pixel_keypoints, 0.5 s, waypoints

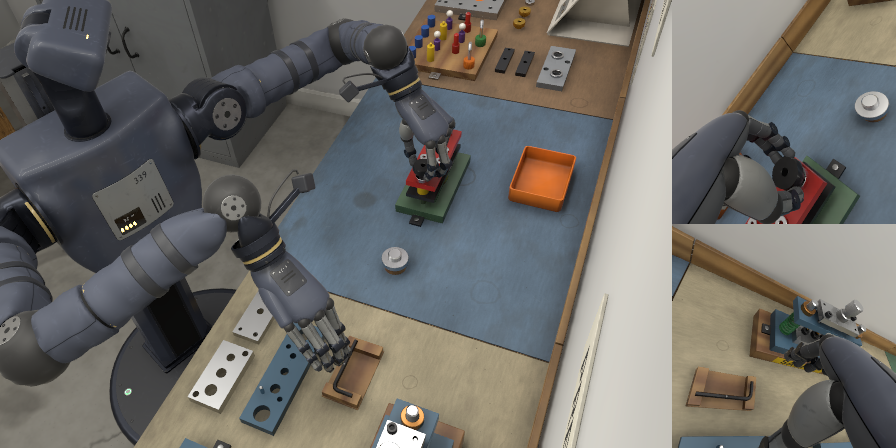R -30 147 899, 10 66 74, 68 50 -53, 96, tips 15 -12 123, 21 106 124, 4 106 125, -13 107 122, -28 104 102. L 157 -105 1147, 10 66 74, -64 -53 56, 31, tips 15 -24 124, 24 -69 125, 6 -70 125, -10 -42 57, -22 -41 51. Camera 915, -10 -66 -74

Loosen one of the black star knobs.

R466577500452618500506689500 L585333501575415488595410514t501484496i499507498m500507498r500499499l501501501
